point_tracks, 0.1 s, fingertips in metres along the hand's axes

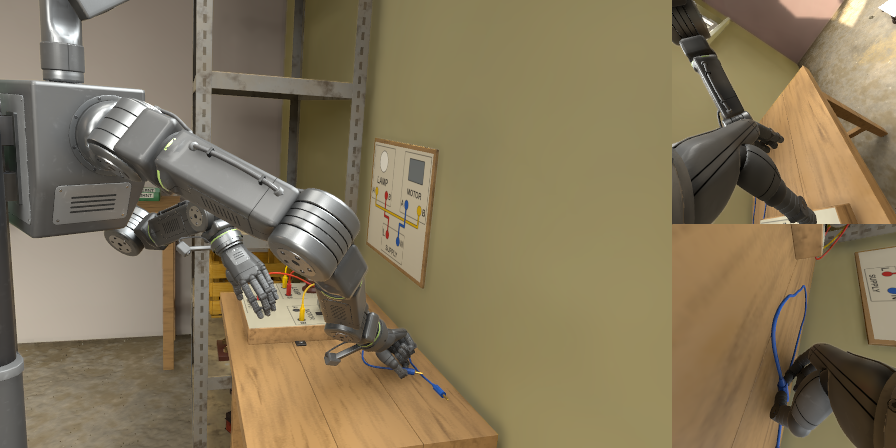R 142 292 1005, 63 77 1, 22 -20 95, 1, tips 15 29 90, 15 49 91, 6 36 57, -8 34 52, -17 33 47. L -169 159 1018, 21 89 40, -58 -21 78, 81, tips 13 10 103, 18 -89 104, 3 -90 105, -11 -90 102, -24 -88 86. Base. Camera 492, 7 -97 -21
0: (368.9, 324.7, 1.004)
1: (407.1, 374.7, 0.995)
2: (408.1, 369.6, 1.016)
3 thumb: (0.015, 0.029, 0.090)
4 index: (0.015, 0.049, 0.091)
5 middle: (0.006, 0.036, 0.057)
6 ring: (-0.008, 0.034, 0.052)
7 little: (-0.017, 0.033, 0.047)
10: (232.0, 250.3, 0.970)
11: (238.5, 294.9, 1.057)
12: (261.6, 311.9, 0.978)
13 thumb: (0.013, 0.010, 0.103)
14 index: (0.018, -0.089, 0.104)
15 middle: (0.003, -0.090, 0.105)
16 ring: (-0.011, -0.090, 0.102)
17 little: (-0.024, -0.088, 0.086)
base: (0.000, 0.000, 0.000)

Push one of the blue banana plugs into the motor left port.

0: (369.1, 325.5, 1.004)
1: (407.2, 375.5, 0.995)
2: (408.2, 370.6, 1.014)
3 thumb: (0.018, 0.050, 0.075)
4 index: (0.020, 0.028, 0.076)
5 middle: (0.006, 0.036, 0.055)
6 ring: (-0.008, 0.034, 0.049)
7 little: (-0.017, 0.033, 0.044)
10: (232.2, 250.4, 0.970)
11: (238.7, 295.0, 1.057)
12: (261.8, 312.0, 0.979)
